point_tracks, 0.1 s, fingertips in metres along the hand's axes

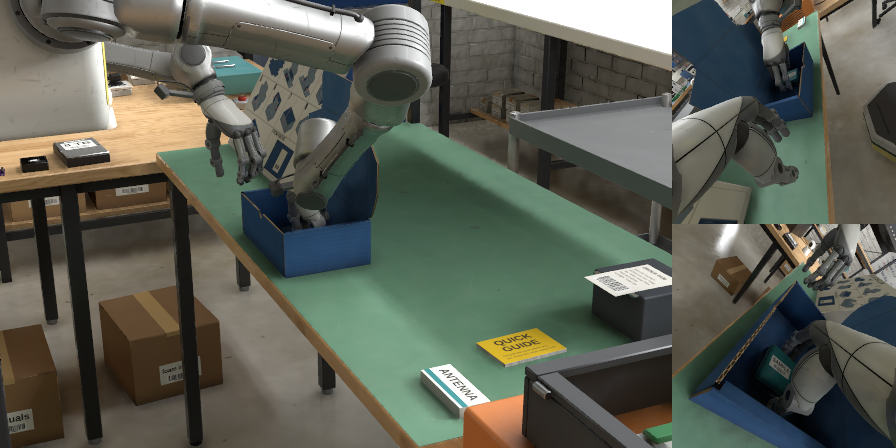R -38 31 1852, 21 89 41, -37 -32 87, 72, tips 11 7 134, 26 95 136, 6 95 135, -11 44 71. L -202 -98 2044, 2 94 35, -78 -20 59, 49, tips 13 -18 134, 25 -83 135, 7 -83 135, -11 -84 131. Base. Camera 1477, -2 -94 -35
0: (297.8, 178.6, 1.803)
1: (322.6, 249.7, 1.812)
2: (303.8, 232.2, 1.893)
3 thumb: (0.011, 0.007, 0.134)
4 index: (0.026, 0.095, 0.136)
5 middle: (0.006, 0.095, 0.135)
6 ring: (-0.011, 0.044, 0.071)
10: (226.9, 111.7, 2.003)
11: (217.3, 169.3, 2.064)
12: (243.2, 175.5, 2.024)
13 thumb: (0.013, -0.018, 0.134)
14 index: (0.025, -0.083, 0.135)
15 middle: (0.007, -0.083, 0.135)
16 ring: (-0.011, -0.084, 0.131)
base: (0.000, 0.000, 0.000)

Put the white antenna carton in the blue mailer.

0: (297.5, 153.5, 1.788)
1: (322.6, 225.2, 1.797)
2: (303.7, 208.7, 1.877)
10: (226.9, 111.7, 2.002)
11: (217.2, 169.2, 2.064)
12: (243.2, 175.5, 2.024)
13 thumb: (0.014, -0.018, 0.134)
15 middle: (0.006, -0.083, 0.135)
